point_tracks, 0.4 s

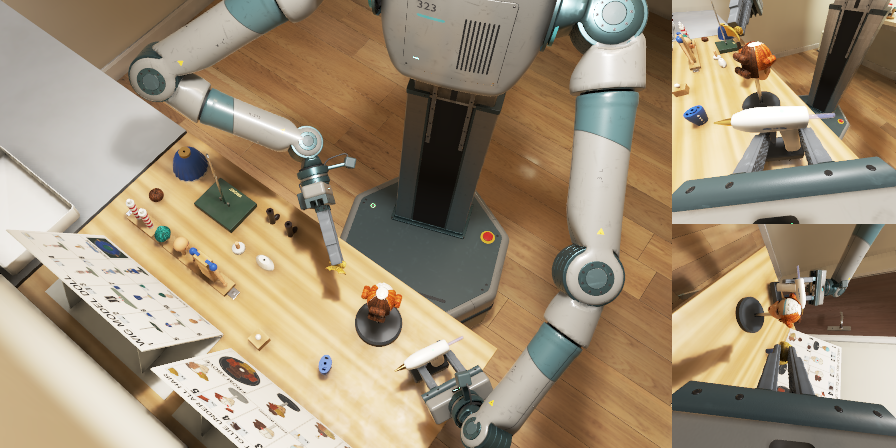R 1 76 1381, 26 96 -2, -13 1 -99, 14. L 201 279 1368, -26 -39 89, 89 -45 6, 49. Base. Camera 1423, -3 -47 -88
0: (320.9, 204.5, 1.384)
1: (336.4, 257.3, 1.398)
2: (334.5, 258.3, 1.364)
10: (452.3, 387.2, 1.262)
11: (442.7, 345.5, 1.370)
12: (414.7, 360.3, 1.366)
base: (0.000, 0.000, 0.000)

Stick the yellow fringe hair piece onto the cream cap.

0: (320.9, 204.5, 1.384)
1: (336.3, 257.3, 1.394)
2: (334.8, 258.1, 1.369)
10: (451.9, 389.5, 1.273)
11: (442.3, 347.2, 1.380)
12: (414.8, 361.7, 1.376)
